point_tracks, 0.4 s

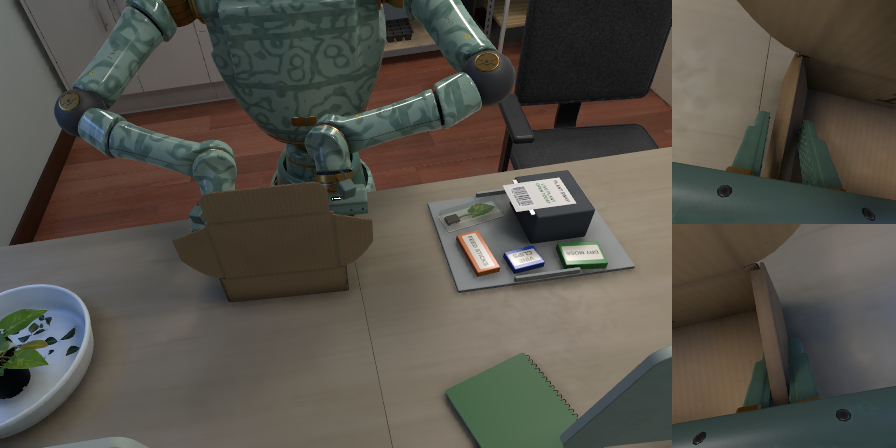R -204 94 969, 10 97 21, -99 10 2, 9. L 10 51 949, 10 96 24, -100 10 1, 28. Base. Camera 1510, -8 -70 -71
0: (220.5, 210.8, 0.944)
1: (237.4, 270.5, 0.969)
2: (222.4, 272.0, 0.969)
10: (334.3, 187.7, 0.919)
11: (327.9, 251.1, 0.949)
12: (352.9, 248.7, 0.949)
base: (0.000, 0.000, 0.000)

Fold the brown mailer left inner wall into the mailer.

0: (222.1, 215.5, 0.953)
1: (237.5, 275.3, 0.974)
2: (224.0, 276.6, 0.975)
10: (338.1, 197.8, 0.934)
11: (337.6, 260.5, 0.957)
12: (351.6, 259.0, 0.956)
